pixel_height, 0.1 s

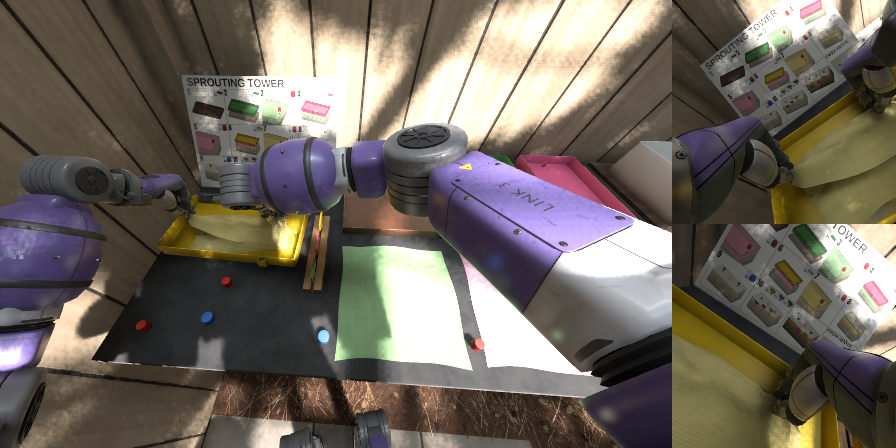R -166 455 395, 0 100 0, 11 0 99, 2, tips 15 30 124, 21 45 124, 5 47 125, -12 47 122. L -360 405 364, 0 100 3, -11 3 -99, 0, tips 13 -41 125, 21 -53 126, 4 -48 124, -13 -48 121. Base. Camera 482, 0 78 63, 100 0 0

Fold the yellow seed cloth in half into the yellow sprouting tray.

R273215026500500500499t501510498i499495498m500498499r500500500 L187208082t503487496i499509497m500500500r500499500 B500500500
